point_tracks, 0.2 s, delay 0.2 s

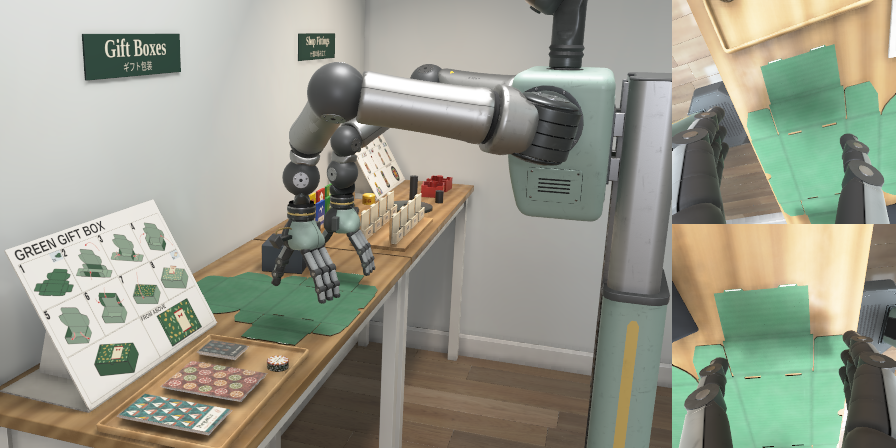R 13 100 1891, -1 97 25, 94 9 -32, 126, tips 0 -75 145, 23 74 147, 0 74 147, -23 74 147. L -72 131 1589, 0 97 23, -77 -15 62, 126, tips 0 76 145, 23 -74 147, 0 -74 147, -23 -74 147. Base. Camera 1408, 2 -97 -25
0: (340.9, 216.4, 1.861)
1: (313.3, 259.4, 1.915)
2: (368.0, 265.8, 1.868)
3: (0.000, -0.075, 0.145)
4: (0.023, 0.074, 0.147)
5: (0.000, 0.074, 0.147)
6: (-0.023, 0.074, 0.147)
10: (300.7, 229.9, 1.561)
11: (276.1, 278.1, 1.634)
12: (327.6, 292.0, 1.544)
13: (0.000, 0.076, 0.145)
14: (0.023, -0.074, 0.147)
15: (0.000, -0.074, 0.147)
16: (-0.023, -0.074, 0.147)
base: (0.000, 0.000, 0.000)

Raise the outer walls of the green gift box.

0: (340.2, 226.5, 1.868)
1: (312.7, 269.1, 1.921)
2: (367.4, 275.6, 1.875)
10: (292.0, 261.3, 1.572)
11: (262.4, 310.8, 1.627)
12: (324.4, 319.9, 1.574)
